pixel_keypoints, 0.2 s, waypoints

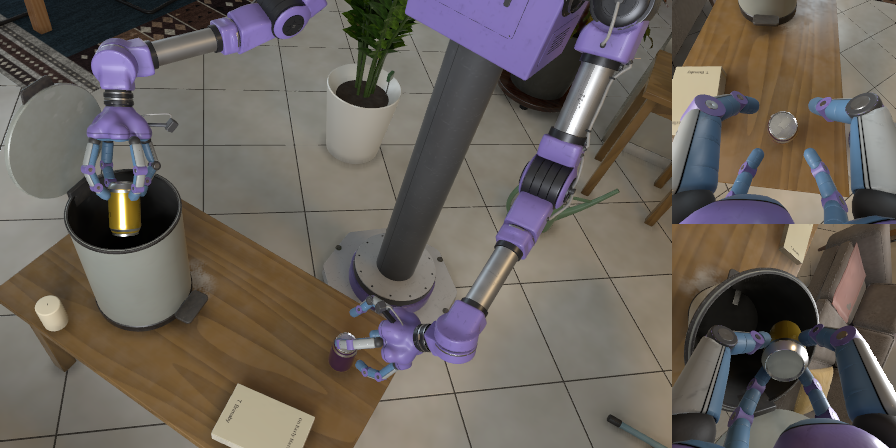R -467 -75 1155, -3 98 20, -66 14 -74, 60, tips 0 -39 179, 42 0 179, 0 40 179, -38 0 179. L 55 273 1253, -71 16 69, -11 -99 11, 100, tips 0 60 179, 60 0 179, 0 -60 179, -60 0 179. Camera 1279, 14 -64 -76

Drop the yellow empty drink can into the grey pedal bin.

R285366500302447495274451504t500499500i499500500m500499500r500499500 L559670508517631508523711507t500500500i500500500m500500500r500500500
